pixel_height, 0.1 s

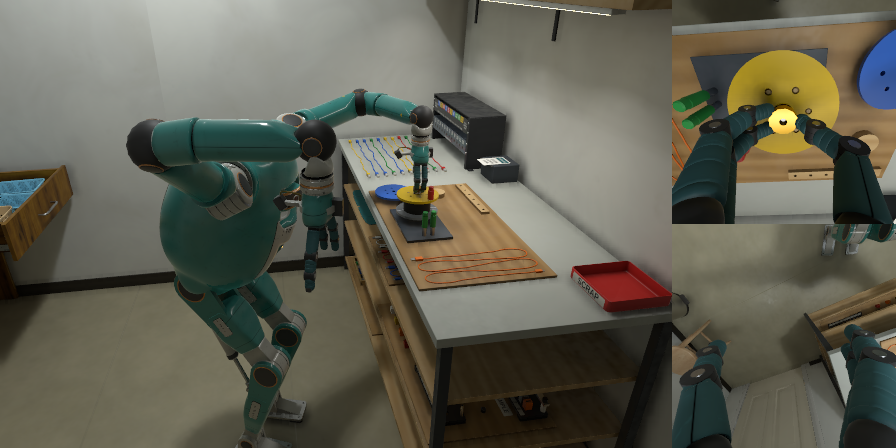R -41 489 819, 0 100 0, 22 0 97, 126, tips 0 -75 146, 12 74 147, -12 74 147. L 259 650 1568, 0 100 0, -3 0 100, 22, tips 0 20 145, 12 -19 146, -12 -18 146. Base. Camera 785, -1 45 89, 100 2 0

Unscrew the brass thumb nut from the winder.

R319261296 L417185135500500500485t500486495i500510496m500508497 B500500500
